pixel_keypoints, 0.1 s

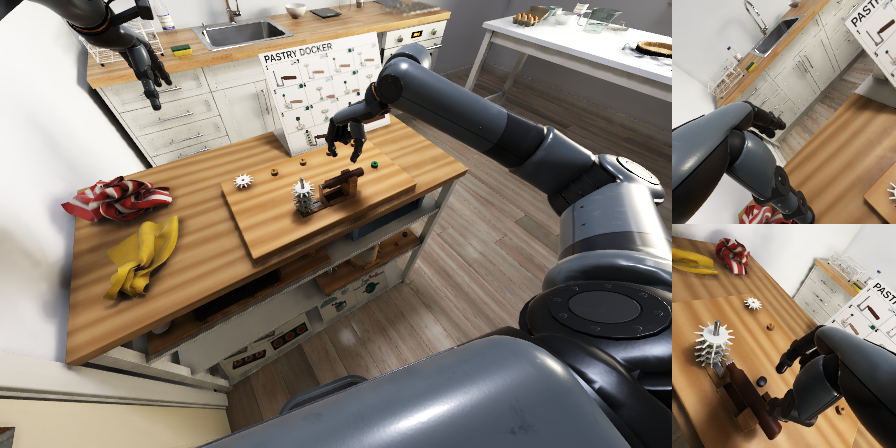R 21 -174 604, -6 70 71, -83 -43 36, 19, tips 17 21 124, 26 70 124, 6 43 75, -13 40 66. L -386 -290 534, 0 61 79, 31 75 -58, 96, tips 17 13 122, 29 -106 123, 6 -107 125, -18 -107 121. Camera 524, 0 -61 -79

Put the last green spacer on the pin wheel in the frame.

R529322569529398557515388562t500500500i500502500m500499500r500500500 L285197500
